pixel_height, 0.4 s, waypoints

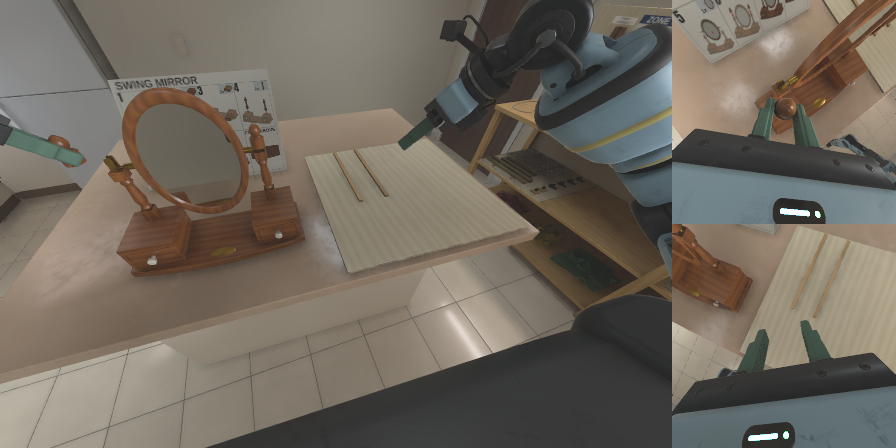R 146 204 424, -46 80 38, 62 -1 78, 46. L -427 189 332, 29 82 50, 87 -1 -50, 26. Base. Camera 449, 0 72 69, 100 0 0

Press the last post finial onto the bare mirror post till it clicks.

R412135245 L070152258500500500490 B500500500
